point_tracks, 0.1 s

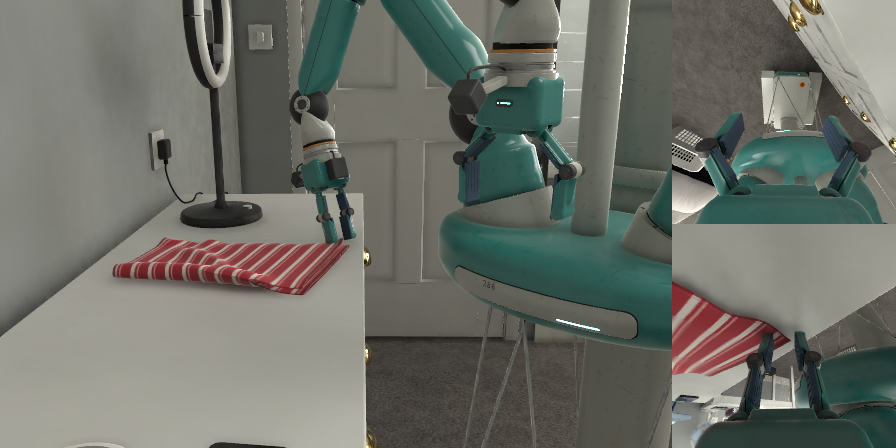R 7 16 1111, 23 97 -4, 79 -17 59, 27. L 182 -15 644, 1 97 26, -68 -18 71, 96. Camera 1127, -1 -97 -26
0: (322.9, 166.7, 1.115)
1: (328.1, 234.2, 1.096)
2: (349.0, 229.6, 1.125)
10: (518.5, 89.8, 0.613)
11: (464.9, 199.7, 0.686)
12: (564.0, 218.3, 0.603)

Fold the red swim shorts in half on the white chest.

0: (319.9, 167.4, 1.111)
1: (328.2, 234.5, 1.097)
2: (342.9, 231.2, 1.117)
10: (518.3, 90.1, 0.613)
11: (464.7, 199.9, 0.685)
12: (563.9, 218.6, 0.603)
